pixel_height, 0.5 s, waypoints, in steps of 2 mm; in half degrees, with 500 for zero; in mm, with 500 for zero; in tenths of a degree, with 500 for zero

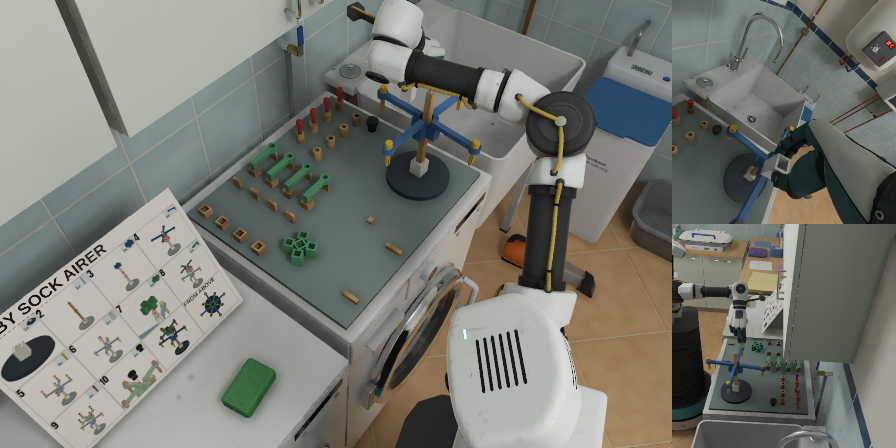R 152 723 942, -1 100 4, 60 -2 80, 20, tips 15 28 125, 24 62 126, 6 64 125, -10 43 56, -22 41 51. Base. Camera 1901, 0 79 62, 100 0 0

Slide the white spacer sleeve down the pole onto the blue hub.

R436065598499519499485t501513497i499493498m501496498r500500500l501499501 B500500501
